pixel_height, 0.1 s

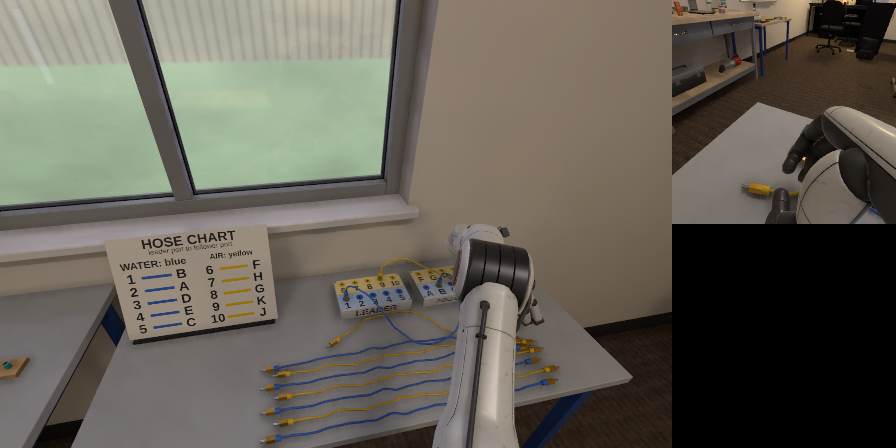R 552 731 618, 49 85 18, 34 0 -94, 10, tips 24 44 155, 25 90 157, 9 62 105, -14 57 94, -31 56 85. Base. Camera 775, 0 56 83, 100 0 0

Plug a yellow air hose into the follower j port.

R520313026500490500501t500499500i500500500m500500500r500500500l500500500 B500500500
